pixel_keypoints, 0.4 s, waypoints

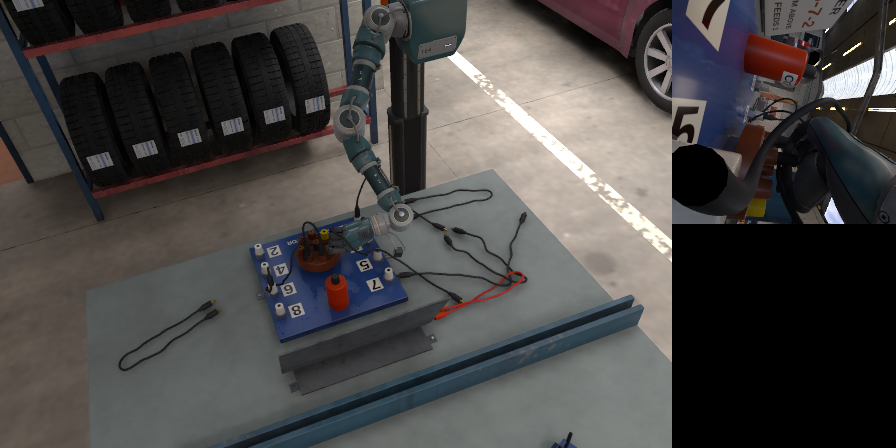R -24 54 1705, -85 6 53, -45 44 -78, 1, tips 14 37 105, 19 61 106, 7 45 62, -10 43 56, -22 42 51. Base. Camera 1283, -9 -73 -68

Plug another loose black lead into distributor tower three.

R527523499492525496489528500t506516491i502483491m500498501r500499500l501499501 B500500500
